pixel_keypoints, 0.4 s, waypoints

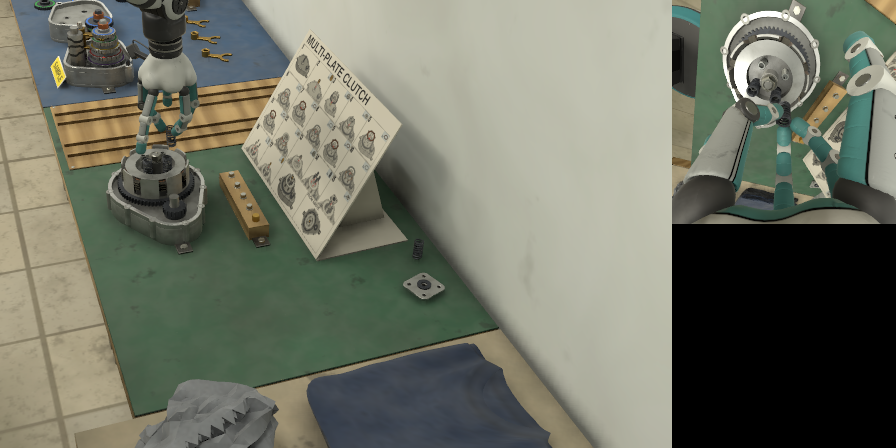R -312 -185 1745, -5 82 57, 99 11 -7, 15, tips 0 -15 146, 91 -30 144, 9 13 146, -9 13 146, -91 -29 145. Base. Camera 1859, 6 -81 -58

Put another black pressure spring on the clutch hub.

R321268515320353515331354516t500505498i499501501m497497498r503494496l501500500
